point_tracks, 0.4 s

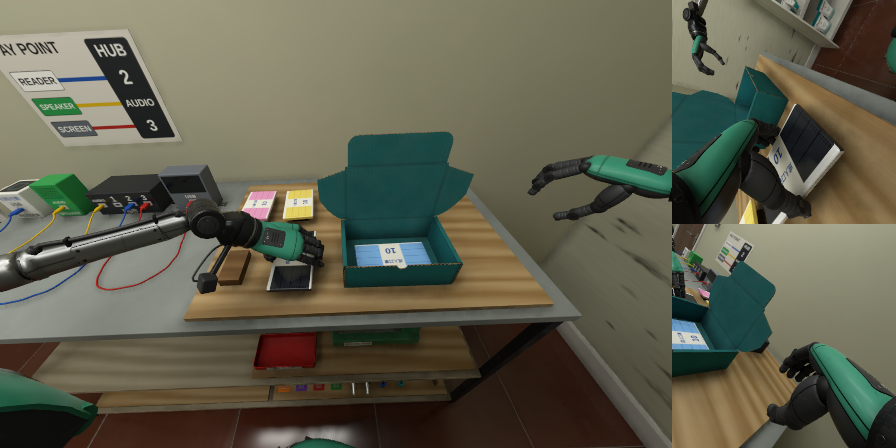R 419 -44 439, -28 41 87, -54 -81 21, 48, tips 15 15 124, 21 78 126, 4 78 125, -12 79 122, -27 81 109. L -95 84 530, 9 38 92, -99 -6 12, 96, tips 18 11 123, 21 -107 124, 3 -94 125, -13 -103 121, -28 -94 108. Base. Head 13 32. Camera 1271, -4 -75 -66
0: (636.9, 160.5, 0.335)
1: (561.6, 214.5, 0.432)
2: (535.6, 187.0, 0.447)
3: (0.015, 0.015, 0.124)
4: (0.021, 0.078, 0.126)
5: (0.004, 0.078, 0.125)
6: (-0.012, 0.079, 0.122)
7: (-0.027, 0.081, 0.109)
10: (278.6, 243.5, 0.420)
11: (271.4, 256.8, 0.537)
12: (319.0, 260.7, 0.523)
13: (0.018, 0.011, 0.123)
14: (0.021, -0.107, 0.124)
15: (0.003, -0.094, 0.125)
16: (-0.013, -0.103, 0.121)
17: (-0.028, -0.094, 0.108)
base: (0.000, 0.000, 0.000)
head: (0.235, 0.562)

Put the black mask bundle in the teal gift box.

0: (637.2, 160.5, 0.335)
1: (561.7, 214.5, 0.432)
2: (535.7, 186.9, 0.447)
7: (-0.028, 0.081, 0.109)
10: (284.3, 226.5, 0.391)
11: (273.7, 251.9, 0.497)
12: (318.7, 244.4, 0.503)
13: (0.018, -0.004, 0.126)
14: (0.022, -0.108, 0.123)
15: (0.004, -0.082, 0.124)
17: (-0.028, -0.094, 0.107)
